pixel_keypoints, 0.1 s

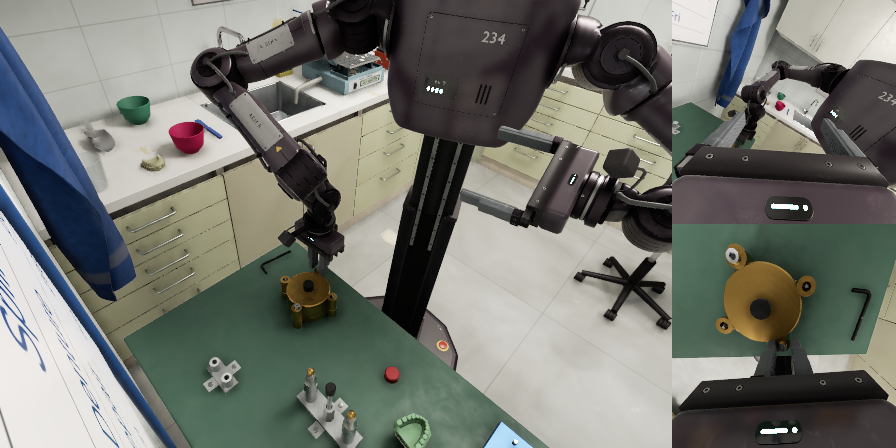R -41 99 898, -4 74 67, -74 -47 48, 21. L 220 -85 547, -78 -39 49, 56 -79 26, 110. Camera 1631, 4 -74 -67

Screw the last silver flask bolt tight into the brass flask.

R482507501488568502475555500 L741454500
